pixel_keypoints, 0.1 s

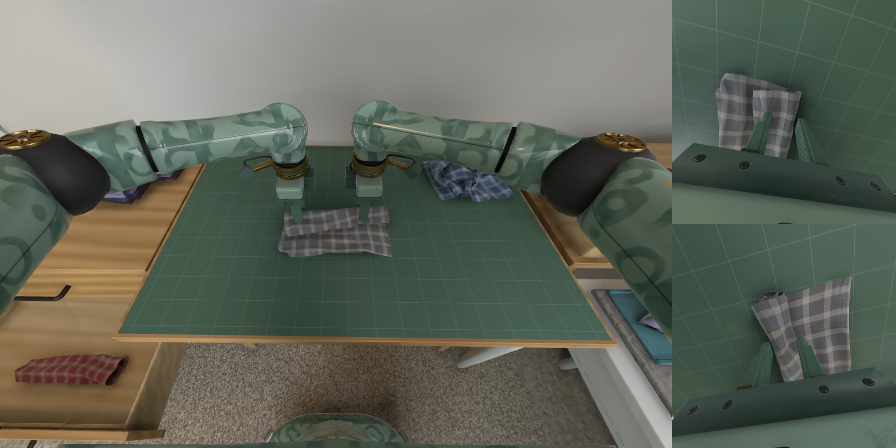R 63 -36 586, -1 62 79, -1 79 -62, 34. L -87 -33 586, 0 61 79, 1 -79 61, 34. Base. Head 0 52. Camera 1281, 0 -62 -78

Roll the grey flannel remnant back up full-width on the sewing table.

R533400446527452459528482449 L452403446461454460459484449 B500500500 E500500
